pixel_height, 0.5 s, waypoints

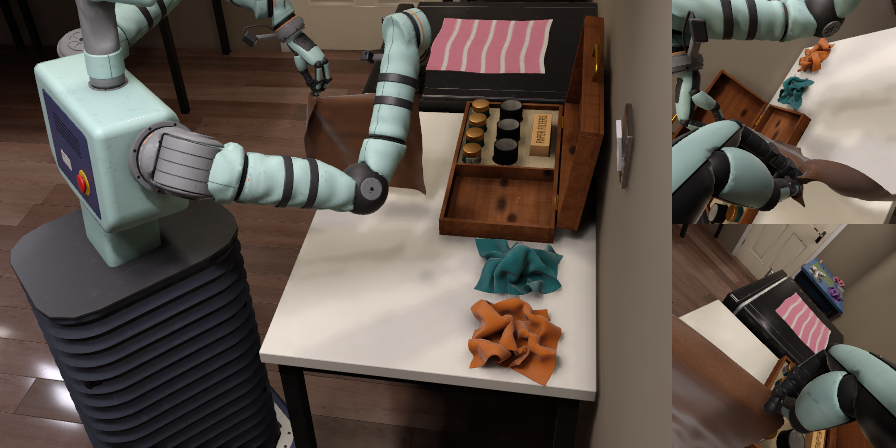R 73 840 1447, 0 100 0, 28 0 96, 0, tips 12 47 99, 18 36 101, 3 47 106. L -128 840 1494, 0 100 0, -83 0 55, 0, tips 11 -38 103, 18 -46 106, 4 -43 105. Base. Camera 1087, -6 62 78, 100 10 0

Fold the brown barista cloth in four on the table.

R415099209500500500500t504513491i498492495m501488493 L318096208500500500500t505474485i497521488m500509496
